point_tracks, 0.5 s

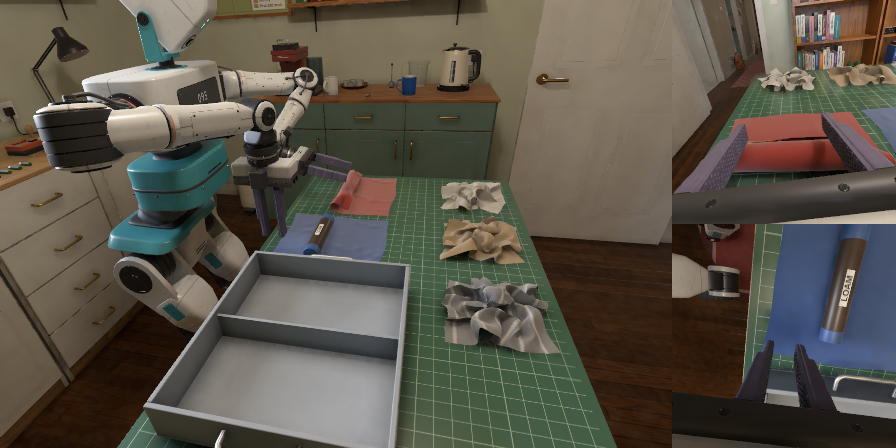R -140 13 839, 5 86 50, 97 7 -22, 28. L 30 -165 1154, 97 25 -5, -16 46 -87, 100. Base. Camera 508, -5 -86 -50
0: (265.8, 180.3, 0.779)
1: (263.7, 228.1, 0.844)
2: (283.5, 229.7, 0.833)
10: (307.5, 160.8, 1.160)
11: (341.6, 177.0, 1.102)
12: (347.0, 164.0, 1.207)
base: (0.000, 0.000, 0.000)

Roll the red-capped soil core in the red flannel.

0: (261.6, 183.0, 0.772)
1: (259.6, 231.1, 0.838)
2: (279.5, 232.7, 0.827)
10: (307.1, 163.4, 1.166)
11: (339.7, 179.2, 1.101)
12: (347.5, 164.7, 1.202)
